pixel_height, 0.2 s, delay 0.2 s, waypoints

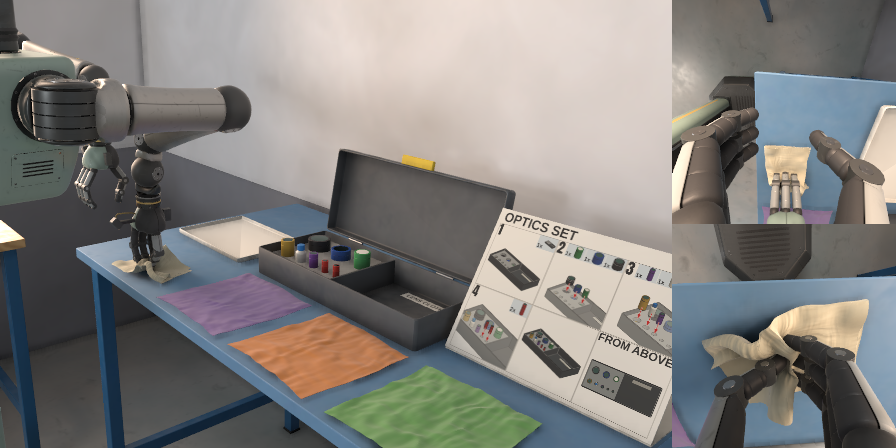R -450 622 1629, -3 100 2, -68 -4 73, 0, tips 0 -6 142, 23 8 145, 0 12 146, -23 7 145. L -606 506 1783, 0 100 -1, 76 0 65, 58, tips 0 39 145, 23 -37 146, 0 -37 147, -23 -37 147. Base. Camera 647, 1 30 95, 100 -2 0

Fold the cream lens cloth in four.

R149255039500499500501t500505498i500500500m500494498r500499500 L103198141500500500501t500500500i500500500m500500500 B500500500
